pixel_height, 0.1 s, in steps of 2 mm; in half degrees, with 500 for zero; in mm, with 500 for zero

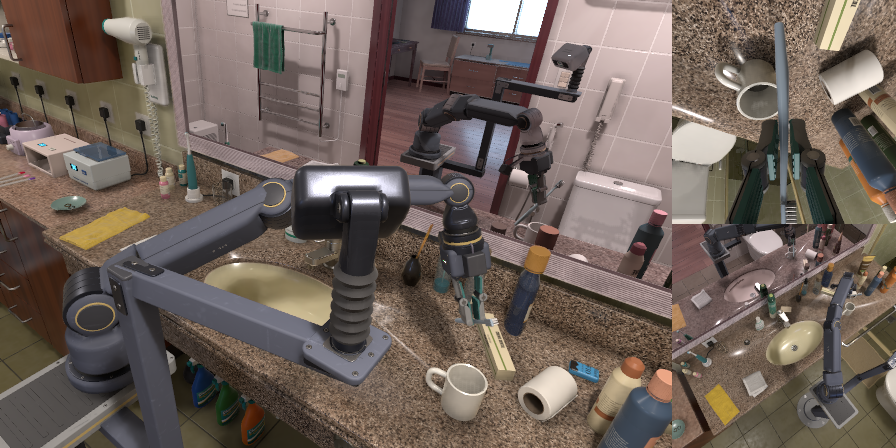R 276 499 581, 26 93 -26, 96 -22 19, 10. Camera 1594, 3 49 87, 100 -6 0

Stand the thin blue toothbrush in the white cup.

R478320550485490498490
